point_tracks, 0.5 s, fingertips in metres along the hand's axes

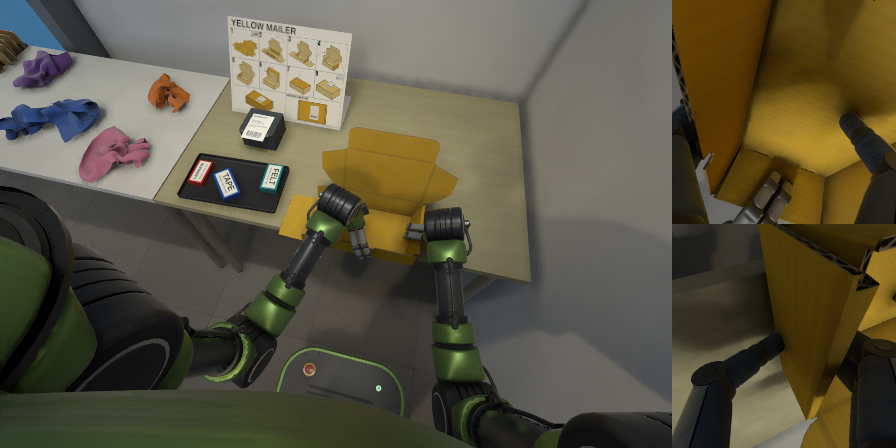R 236 37 868, -24 4 97, -91 -35 -21, 16, tips 0 -7 143, 12 26 146, -12 26 146. L 78 40 866, 32 60 73, -1 -77 64, 98, tips 0 59 145, 12 -55 147, -12 -58 146. Base. Camera 806, 0 -49 -87
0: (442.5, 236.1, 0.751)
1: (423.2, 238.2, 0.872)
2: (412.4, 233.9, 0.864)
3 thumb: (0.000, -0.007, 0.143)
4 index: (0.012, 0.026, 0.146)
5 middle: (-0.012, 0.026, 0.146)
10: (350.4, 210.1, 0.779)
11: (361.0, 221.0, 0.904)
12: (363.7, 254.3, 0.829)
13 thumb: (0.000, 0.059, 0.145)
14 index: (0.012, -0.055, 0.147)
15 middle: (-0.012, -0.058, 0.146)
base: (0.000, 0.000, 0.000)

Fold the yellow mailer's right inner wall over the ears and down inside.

0: (446.4, 237.1, 0.751)
1: (421.4, 236.9, 0.868)
2: (415.6, 234.3, 0.862)
3 thumb: (0.000, 0.010, 0.136)
4 index: (0.012, 0.017, 0.143)
5 middle: (-0.012, 0.008, 0.140)
10: (350.4, 211.7, 0.788)
11: (360.7, 224.4, 0.912)
12: (363.5, 255.9, 0.834)
13 thumb: (0.000, 0.057, 0.146)
14 index: (0.012, -0.054, 0.146)
15 middle: (-0.012, -0.055, 0.147)
